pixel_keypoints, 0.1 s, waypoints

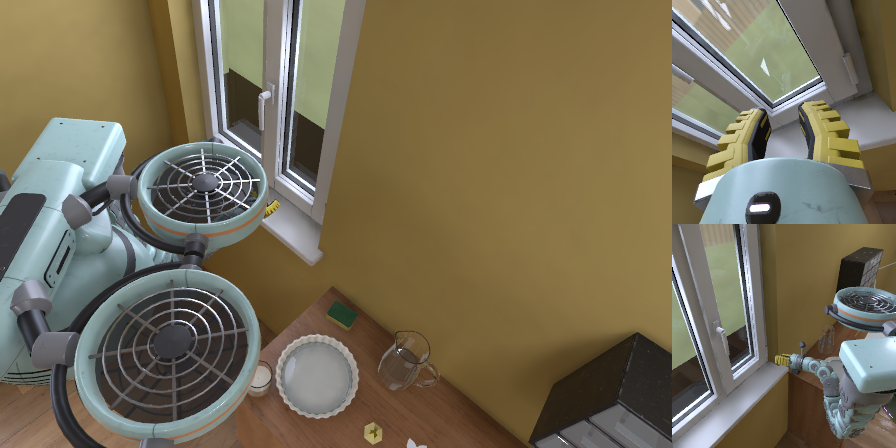R -211 -81 1223, 48 -47 74, 63 77 8, 33. Camera 2046, 15 -66 -74

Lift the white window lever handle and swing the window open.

R405460517423423511433438510
